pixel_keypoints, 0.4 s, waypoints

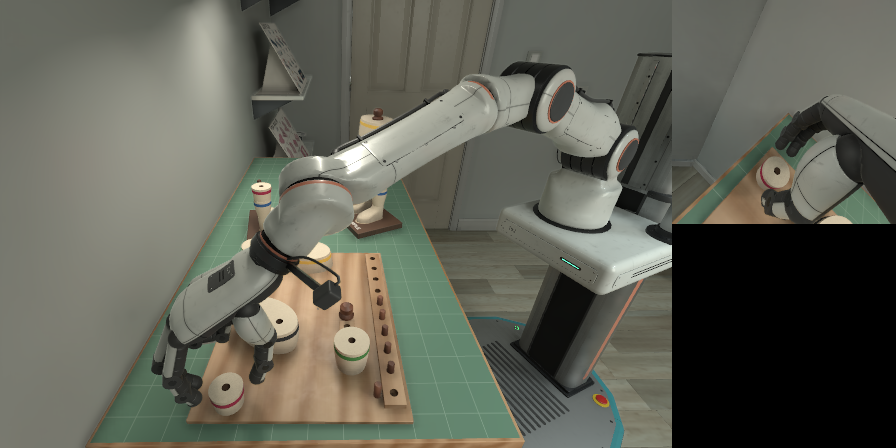R -156 219 481, -4 88 48, -96 11 -27, 63, tips 22 24 176, 34 108 178, 9 109 178, -14 57 94, -30 56 85. Base. Camera 492, 1 -87 -50

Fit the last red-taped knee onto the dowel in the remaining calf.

R381651525422731522360753521t500501500i500501500m500500500r500500500l500500499 B500500500
